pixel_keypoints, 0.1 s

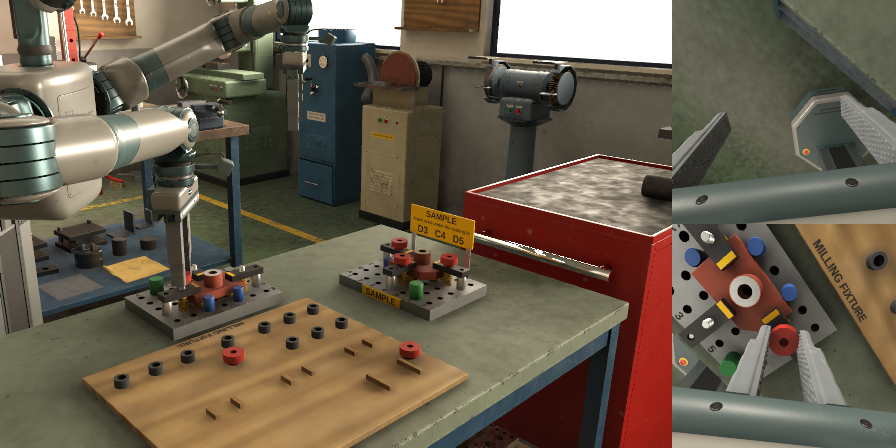R -272 89 1190, -1 95 31, -4 31 -95, 31. L -99 -252 1654, -1 95 31, -2 31 -95, 128. Base. Camera 540, 1 -95 -31

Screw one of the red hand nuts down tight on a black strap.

R341480502351570497341584506 L458270500 B500500500
